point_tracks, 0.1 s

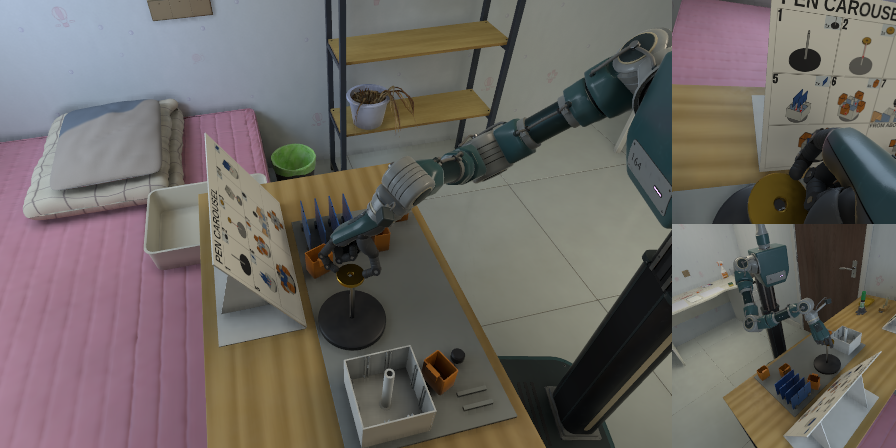R 29 101 905, 3 92 40, -95 -10 30, 31, tips 16 16 109, 16 78 108, 6 45 63, -11 42 56, -22 42 51. Base. Camera 884, -2 -71 -71
0: (348.5, 218.4, 0.857)
1: (362.2, 276.3, 0.898)
2: (337.5, 272.9, 0.913)
3: (0.016, 0.016, 0.109)
4: (0.016, 0.078, 0.108)
5: (0.006, 0.045, 0.063)
6: (-0.011, 0.042, 0.056)
7: (-0.022, 0.042, 0.051)
base: (0.000, 0.000, 0.000)

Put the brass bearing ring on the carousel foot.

0: (349.3, 213.7, 0.869)
1: (360.6, 271.8, 0.905)
2: (342.8, 271.5, 0.911)
3: (0.017, 0.036, 0.103)
4: (0.019, 0.059, 0.101)
6: (-0.011, 0.043, 0.055)
